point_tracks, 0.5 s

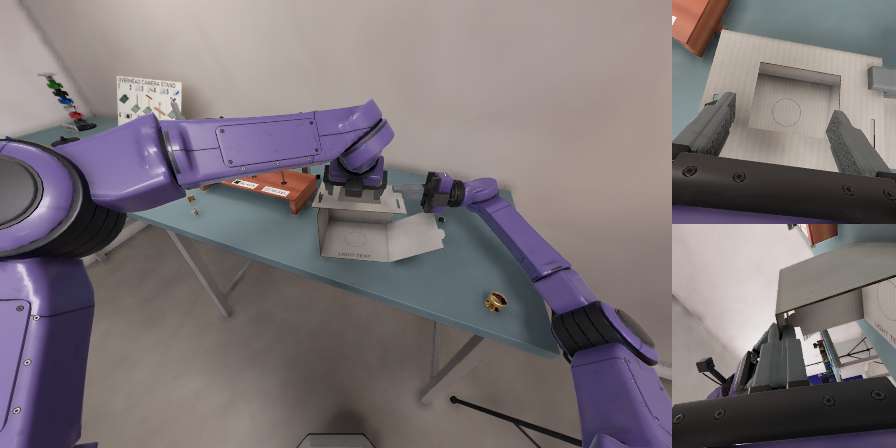R 157 -85 593, -100 -6 5, -2 84 54, 1. L 40 -77 526, 3 23 97, 99 11 -6, 94. Base. Head 0 42. Camera 480, 0 -74 -67
0: (443.9, 192.3, 0.587)
1: (396.8, 186.2, 0.587)
2: (395.5, 193.8, 0.599)
10: (355.7, 164.2, 0.410)
11: (377.8, 191.9, 0.523)
12: (328.1, 186.8, 0.530)
base: (0.000, 0.000, 0.000)
head: (0.000, 0.732)

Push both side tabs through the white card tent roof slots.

0: (443.8, 192.5, 0.588)
1: (396.7, 186.7, 0.589)
2: (395.5, 193.9, 0.600)
10: (361.0, 170.8, 0.425)
11: (379.2, 196.6, 0.540)
12: (331.2, 190.0, 0.543)
head: (0.001, 0.730)
